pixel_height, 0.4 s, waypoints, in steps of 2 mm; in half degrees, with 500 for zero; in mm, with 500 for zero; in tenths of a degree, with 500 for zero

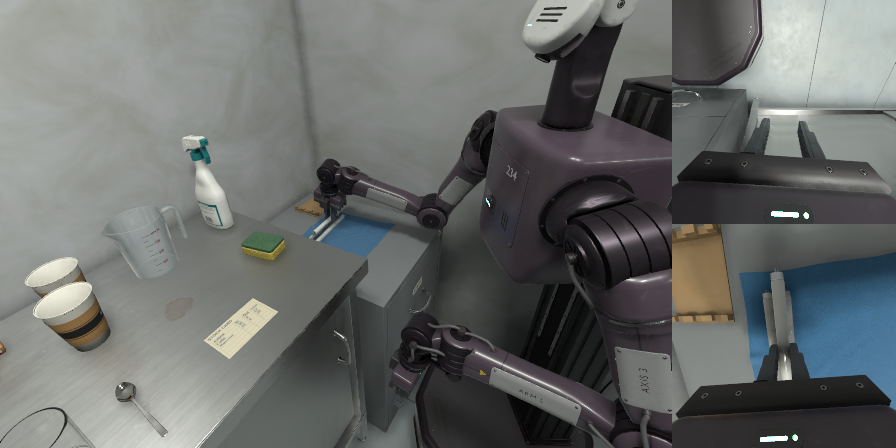R -79 640 1044, -8 98 20, 83 17 -53, 15. L 90 780 437, -17 98 -6, -58 -15 -80, 40. Base. Camera 1401, -5 54 84, 100 9 0

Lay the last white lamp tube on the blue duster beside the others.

R335227367493499489498 L402394310500500500500 B500500500
